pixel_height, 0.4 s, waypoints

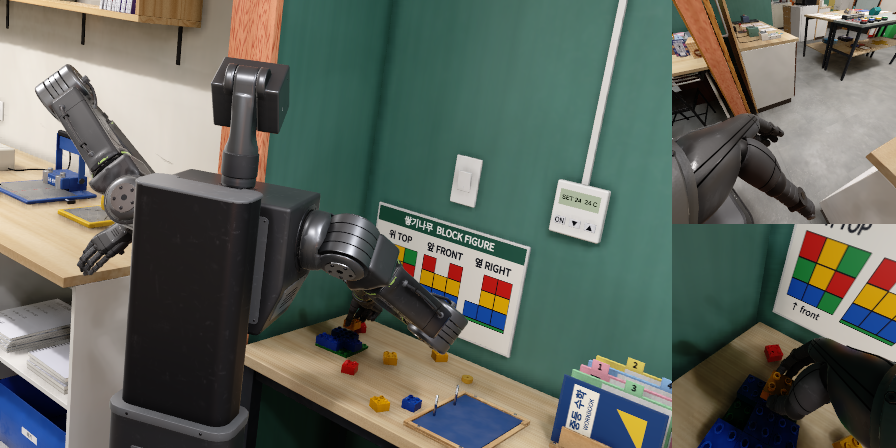R 135 727 1882, -31 93 22, 60 0 80, 26, tips 12 19 104, 19 58 105, 4 58 105, -9 35 47, -18 35 42. L -463 594 1745, -26 82 52, 71 -21 67, 81, tips 13 10 103, 18 -89 104, 3 -89 105, -11 -90 102, -24 -88 86. Base. Camera 790, 3 25 97, 99 -12 0

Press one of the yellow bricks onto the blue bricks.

R352322058500499500485t502529489i499485495m500485494r500500500l500500500 L101257196500500500500 B500500500
